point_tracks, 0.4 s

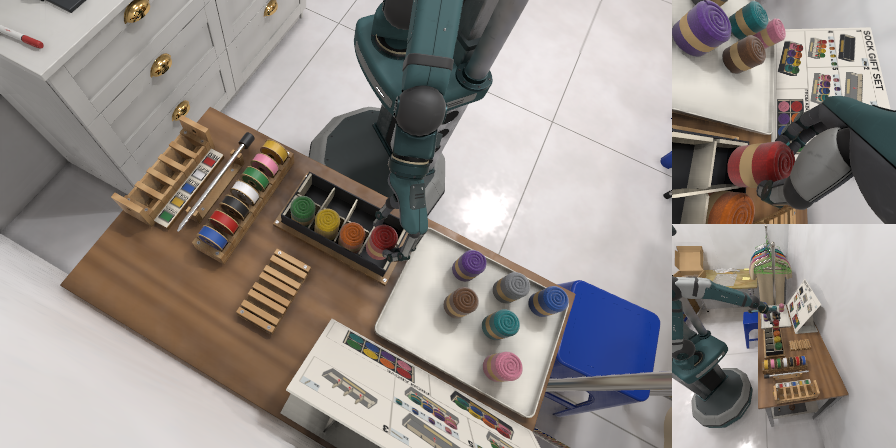R 91 23 761, -44 48 76, 38 87 -33, 43, tips 15 18 124, 22 76 125, 4 76 125. Base. Camera 1632, 7 -38 -92
0: (424.8, 201.5, 0.670)
1: (377.8, 220.6, 0.772)
2: (392.3, 251.1, 0.751)
3: (0.015, 0.018, 0.124)
4: (0.022, 0.076, 0.125)
5: (0.004, 0.076, 0.125)
base: (0.000, 0.000, 0.000)

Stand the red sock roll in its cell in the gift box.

0: (423.8, 203.4, 0.674)
1: (379.1, 225.3, 0.773)
2: (390.0, 248.6, 0.757)
3: (0.016, 0.030, 0.122)
4: (0.021, 0.067, 0.124)
5: (0.004, 0.072, 0.124)
